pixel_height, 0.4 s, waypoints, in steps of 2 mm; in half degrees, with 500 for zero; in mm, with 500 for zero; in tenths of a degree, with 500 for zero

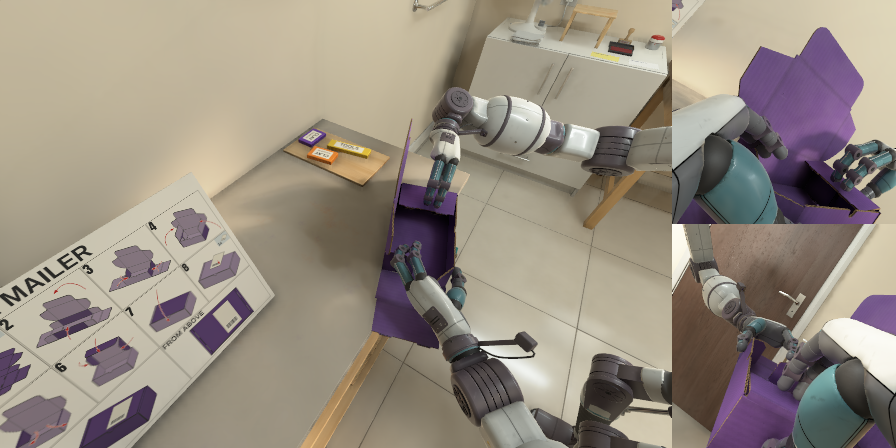R 261 547 598, -19 85 -49, -31 -53 -79, 56, tips 21 20 153, 30 96 155, 6 96 154. L 221 554 400, 29 25 92, 87 33 -36, 89, tips 23 -8 154, 30 -109 155, 9 -124 154. Base. Camera 1416, 2 74 68, 100 -2 0

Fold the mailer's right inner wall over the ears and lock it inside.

R434196434500500500498t500502501i500500500m500500500 L433263429500500498480t499495500i500503500m497506501 B500500500
